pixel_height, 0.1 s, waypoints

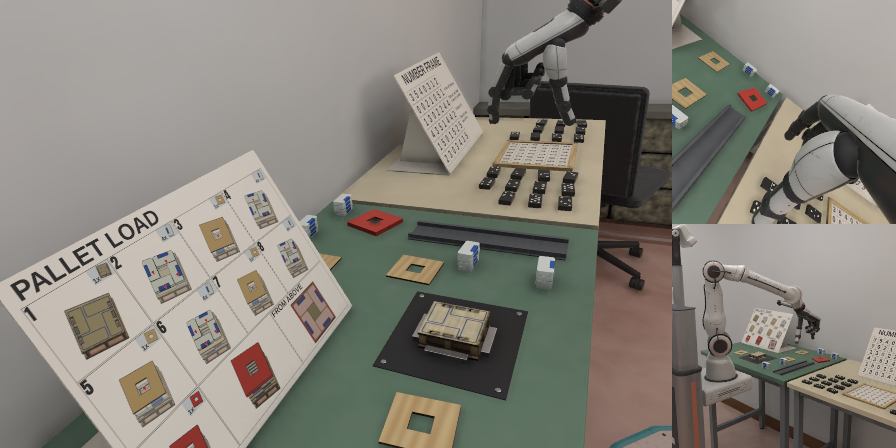R 360 260 999, 0 100 1, -91 0 42, 83, tips 22 -8 177, 22 132 178, 9 62 106, -14 57 94, -30 55 85. Base. Camera 483, -4 42 91, 100 9 0

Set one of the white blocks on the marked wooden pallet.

R491116223508500498485t500509500i500484500m500499501r500500500l500500500 B500499500
